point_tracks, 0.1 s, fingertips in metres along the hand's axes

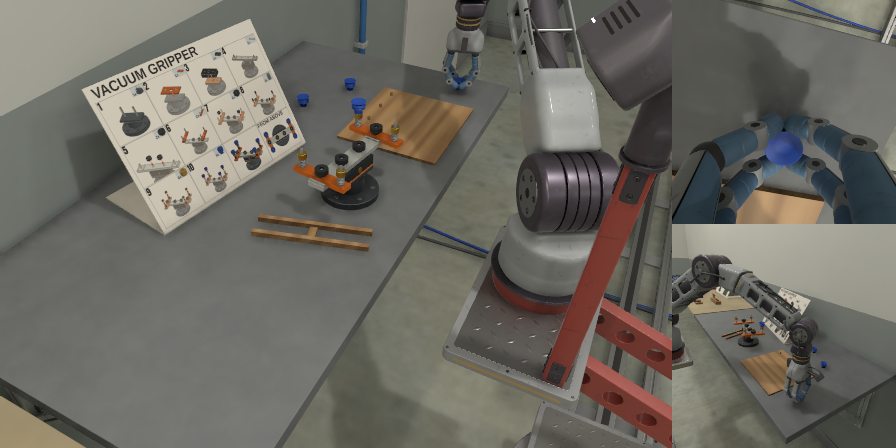R 330 -382 1554, 0 76 65, 97 15 -18, 0, tips 19 -7 145, 18 8 145, -18 8 145, -18 -8 145. Base. Camera 750, 0 -76 -65
0: (464.8, 36.9, 1.476)
1: (454.6, 80.0, 1.556)
2: (462.2, 80.8, 1.552)
3 thumb: (0.019, -0.007, 0.145)
4 index: (0.018, 0.008, 0.145)
5 middle: (-0.018, 0.008, 0.145)
6 ring: (-0.018, -0.008, 0.145)
base: (0.000, 0.000, 0.000)

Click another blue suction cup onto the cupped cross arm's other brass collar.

0: (465.8, 29.8, 1.464)
1: (455.6, 73.5, 1.544)
2: (463.2, 74.3, 1.540)
3 thumb: (0.019, 0.001, 0.142)
4 index: (0.018, -0.004, 0.139)
5 middle: (-0.018, -0.005, 0.139)
6 ring: (-0.018, 0.005, 0.139)
